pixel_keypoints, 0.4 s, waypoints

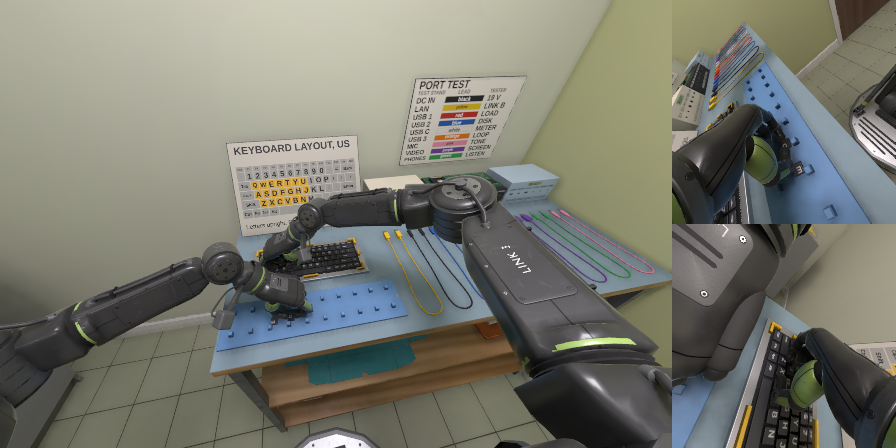R -152 129 639, 0 73 69, -100 0 0, 14, tips 17 26 106, 18 67 107, 7 44 74, -10 41 66, -22 39 60. L -105 224 541, 0 77 64, -99 7 -9, 4, tips 17 -33 106, 18 -59 108, 7 -45 63, -11 -42 56, -22 -42 51. Base. Camera 515, 0 -77 -64

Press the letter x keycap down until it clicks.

R437525502452566503437567501t500500500i499502501m500500500r500500499l500500499 L448593500452638500459636499t500495497i501507497m500500500r500500500l501501501 B500500500
